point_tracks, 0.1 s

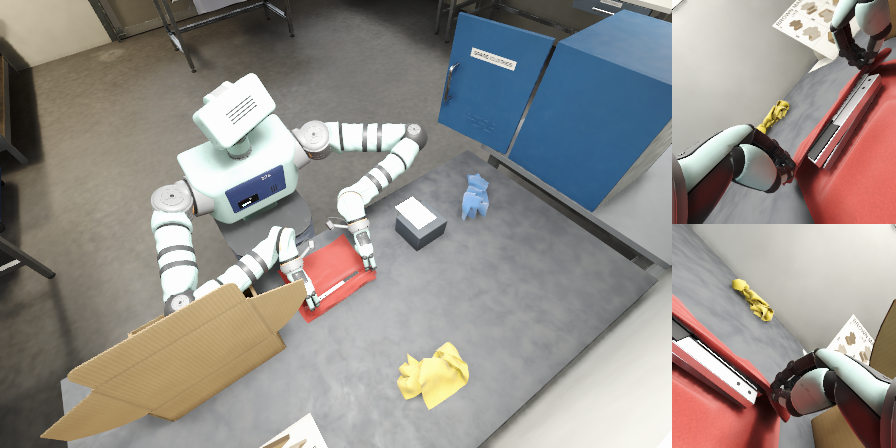R -66 227 950, 19 78 60, 39 50 -77, 0, tips 14 39 102, 21 46 104, 5 45 103. L 93 130 1009, 17 78 60, -33 -53 78, 0, tips 11 -40 101, 17 -46 104, 2 -46 104. Base. Camera 925, -7 -60 -79
0: (301.2, 274.0, 0.878)
1: (310.8, 300.6, 0.957)
2: (313.1, 305.4, 0.942)
3: (0.014, 0.039, 0.102)
4: (0.021, 0.046, 0.104)
5: (0.005, 0.045, 0.103)
10: (360.9, 235.9, 0.937)
11: (364.4, 264.0, 1.017)
12: (367.0, 268.1, 1.001)
13: (0.011, -0.040, 0.101)
14: (0.017, -0.046, 0.104)
15: (0.002, -0.046, 0.104)
base: (0.000, 0.000, 0.000)

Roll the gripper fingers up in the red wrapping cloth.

0: (301.0, 274.5, 0.878)
1: (310.4, 301.1, 0.957)
2: (312.8, 305.9, 0.942)
3: (0.016, 0.061, 0.089)
4: (0.016, 0.030, 0.096)
5: (0.004, 0.039, 0.101)
10: (361.4, 235.9, 0.937)
11: (364.9, 263.8, 1.017)
12: (367.6, 268.0, 1.002)
13: (0.016, -0.061, 0.090)
14: (0.016, -0.030, 0.097)
15: (0.004, -0.039, 0.100)
